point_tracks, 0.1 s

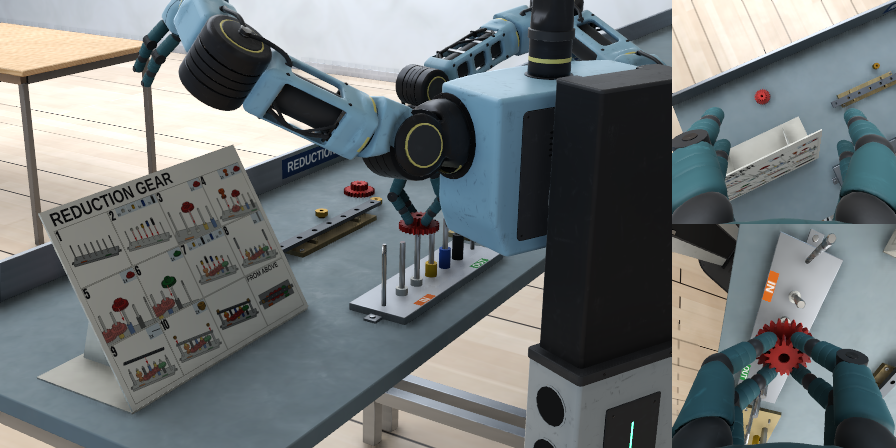R 142 -16 1799, 0 94 34, -97 -8 23, 12, tips 19 -14 130, 19 14 130, -19 14 130, -19 -14 130. L -245 -249 1687, -24 70 67, 86 -17 48, 112, tips 19 66 131, 19 -66 131, -19 -66 131, -19 66 131. Base. Camera 733, 0 -94 -34
0: (420.1, 145.2, 1.759)
1: (427.6, 214.1, 1.796)
2: (409.0, 212.6, 1.803)
3: (0.019, -0.014, 0.130)
4: (0.019, 0.014, 0.130)
5: (-0.019, 0.014, 0.130)
6: (-0.019, -0.014, 0.130)
10: (192.5, 3.6, 1.606)
11: (219.1, 62.6, 1.719)
12: (142.5, 71.1, 1.655)
13: (0.019, 0.066, 0.131)
14: (0.019, -0.066, 0.131)
15: (-0.019, -0.066, 0.131)
16: (-0.019, 0.066, 0.131)
base: (0.000, 0.000, 0.000)

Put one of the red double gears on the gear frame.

0: (419.3, 146.5, 1.760)
1: (423.2, 215.1, 1.798)
2: (411.6, 214.1, 1.803)
3: (0.019, -0.001, 0.124)
4: (0.019, -0.006, 0.121)
5: (-0.019, -0.005, 0.121)
6: (-0.019, 0.004, 0.121)
